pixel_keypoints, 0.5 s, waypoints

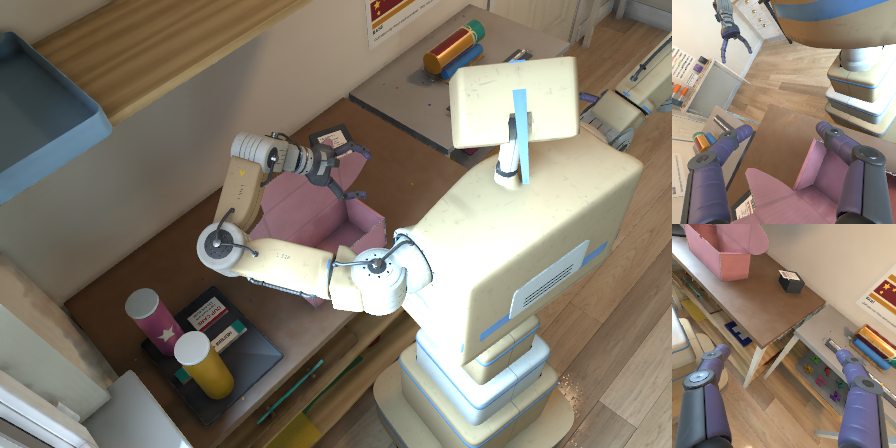R 579 -260 1415, -76 15 63, 7 -95 31, 125, tips 0 -71 146, 0 71 147. L 63 -113 1280, 85 15 50, -13 99 -6, 74, tips 0 46 147, 0 -45 147. Base. Camera 1259, -12 -61 -79

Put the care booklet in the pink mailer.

R746347537701396525696346527t500517500i500477500 L467451475492504503516451485t500500500i500500500
